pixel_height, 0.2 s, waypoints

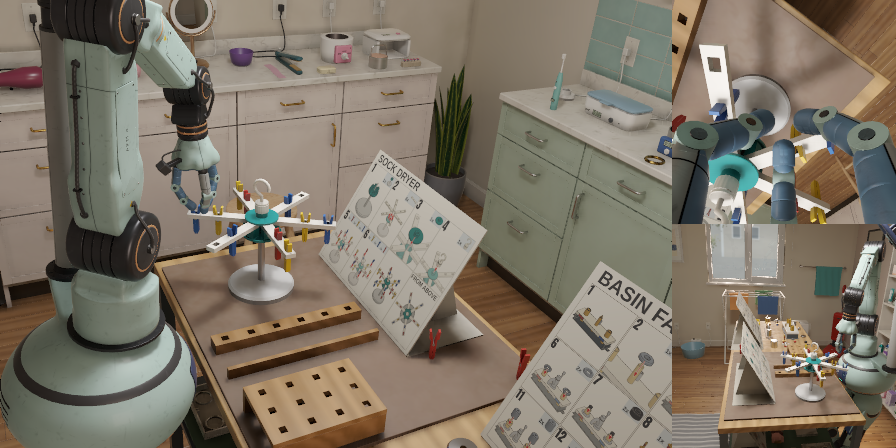R -241 667 1280, 7 100 0, -48 3 88, 18, tips 0 -17 147, 15 8 147, -15 8 147. Base. Camera 910, 3 48 88, 100 -6 0

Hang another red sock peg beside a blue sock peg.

R200203244500499501499t500500500i500500500m500500500 B500436501
